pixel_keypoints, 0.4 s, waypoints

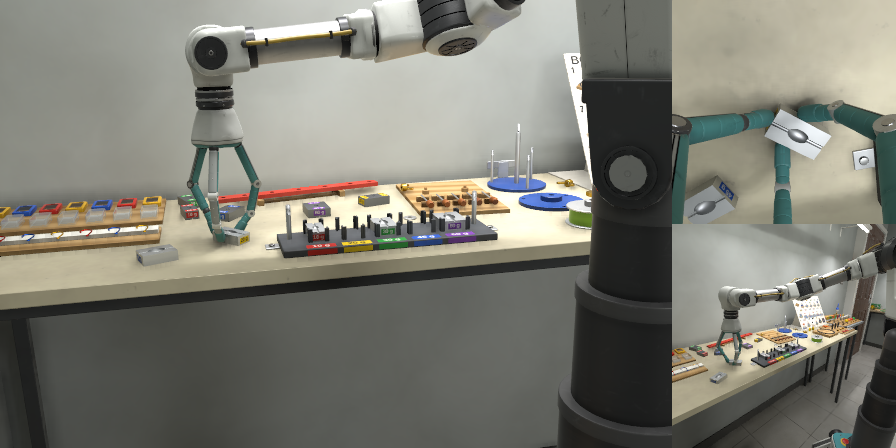R -185 12 1185, 3 96 27, 85 12 -52, 26, tips 0 -17 198, 19 10 199, -19 9 199. Base. Camera 342, -3 -96 -27

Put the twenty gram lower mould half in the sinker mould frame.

R415331479414440479426444481t500506498i486494496m515494495 B500500500
